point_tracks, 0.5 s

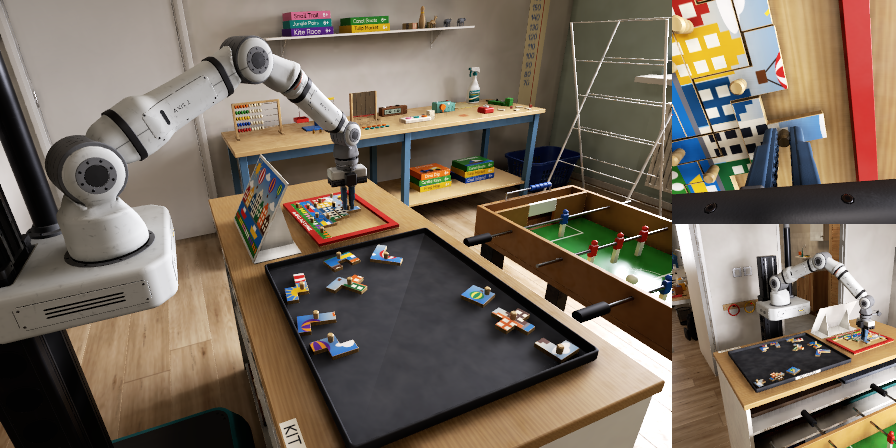R 38 -59 1299, 5 90 42, 96 -16 24, 10. Base. Camera 536, -5 -90 -42
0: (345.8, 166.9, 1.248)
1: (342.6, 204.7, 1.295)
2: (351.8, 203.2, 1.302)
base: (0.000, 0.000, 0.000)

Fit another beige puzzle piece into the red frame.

0: (345.7, 168.0, 1.250)
1: (340.2, 206.1, 1.295)
2: (354.0, 203.9, 1.306)
